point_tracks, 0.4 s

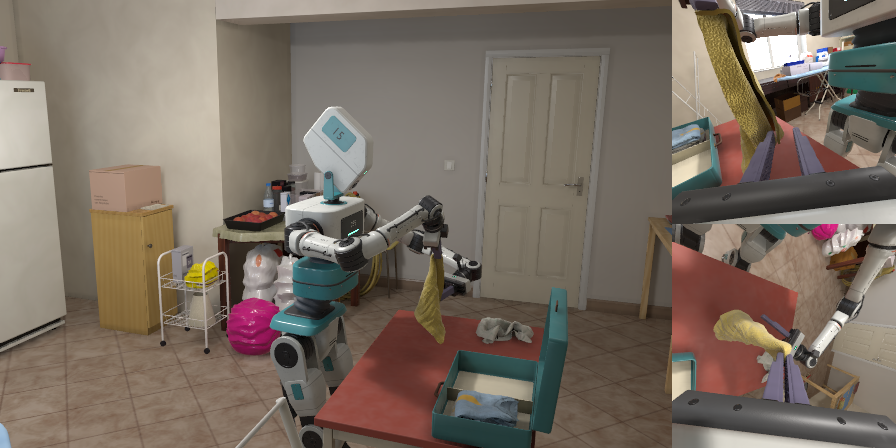R 351 103 2048, 23 59 77, 26 -80 54, 4. L 332 275 2161, -77 37 -53, -61 -16 77, 34. Base. Camera 895, 0 -98 -21
0: (433.6, 232.6, 1.955)
1: (436.5, 255.8, 2.041)
2: (437.7, 250.1, 2.054)
10: (448.5, 284.9, 2.224)
11: (421.1, 297.0, 2.182)
12: (431.9, 300.9, 2.140)
base: (0.000, 0.000, 0.000)

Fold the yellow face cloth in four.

0: (433.5, 232.6, 1.955)
1: (436.6, 255.3, 2.042)
2: (437.5, 250.5, 2.053)
10: (449.0, 285.1, 2.222)
11: (423.8, 298.0, 2.171)
12: (430.0, 300.3, 2.147)
